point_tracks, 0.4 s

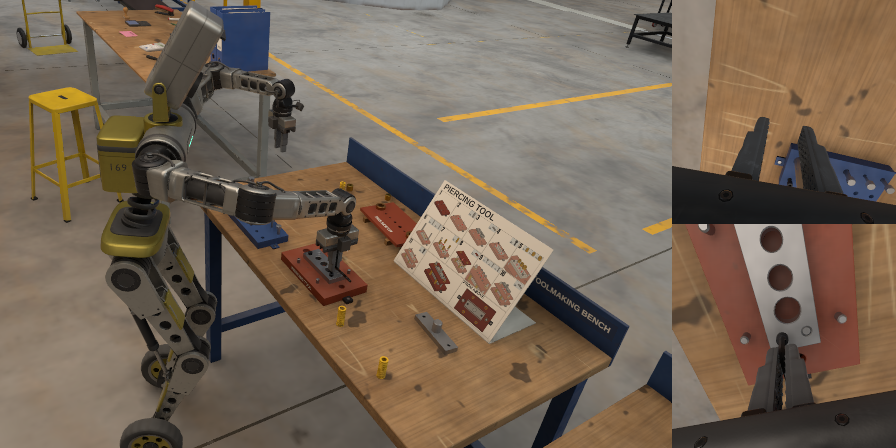R -6 119 1647, -10 85 52, 83 -21 51, 5. L -197 -275 2051, -10 85 51, 57 47 -67, 30. Base. Camera 1032, 10 -85 -51
0: (337.3, 229.2, 1.586)
1: (329.2, 266.0, 1.641)
2: (336.7, 263.8, 1.654)
10: (281.2, 113.3, 1.990)
11: (283.0, 148.2, 2.035)
12: (275.9, 142.8, 2.068)
base: (0.000, 0.000, 0.000)

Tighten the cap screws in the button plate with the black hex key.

0: (338.1, 230.2, 1.586)
1: (330.6, 266.7, 1.642)
2: (336.5, 265.0, 1.652)
10: (281.3, 113.3, 1.990)
11: (283.1, 148.2, 2.035)
12: (276.0, 142.8, 2.068)
